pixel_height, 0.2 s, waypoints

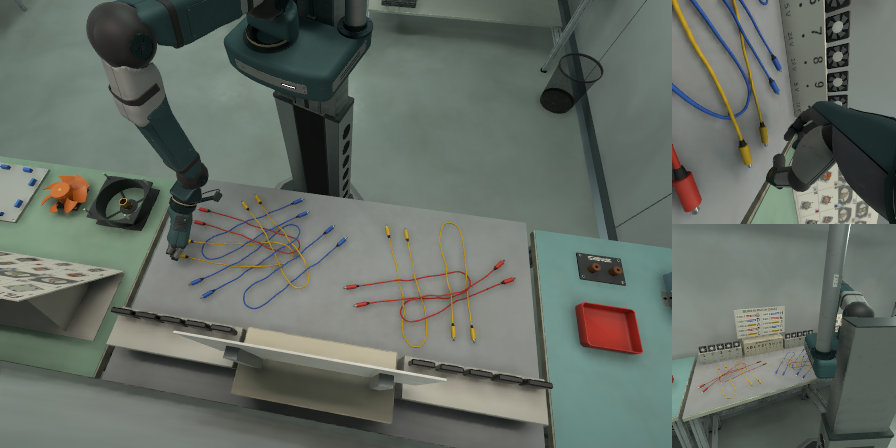R -474 902 382, -58 82 -3, 6 0 -100, 15, tips 17 26 107, 17 68 108, 6 44 74. Base. Camera 943, -1 90 44, 100 1 0

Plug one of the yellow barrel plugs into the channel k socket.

R174247033500499500499t500500500i499500500m500500499 B500500500
